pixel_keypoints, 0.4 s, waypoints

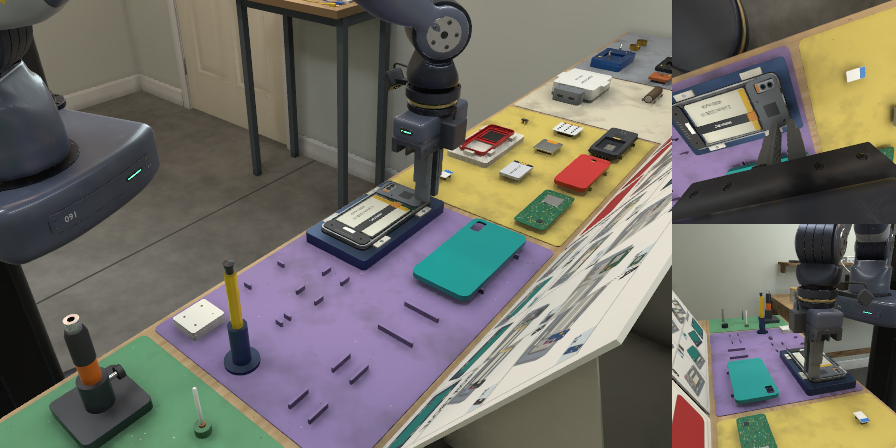R 128 -49 810, 3 84 54, 66 -42 62, 11. Base. Camera 449, -1 -83 -55

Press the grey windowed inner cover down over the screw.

R593325500582451502592440498 B500500500
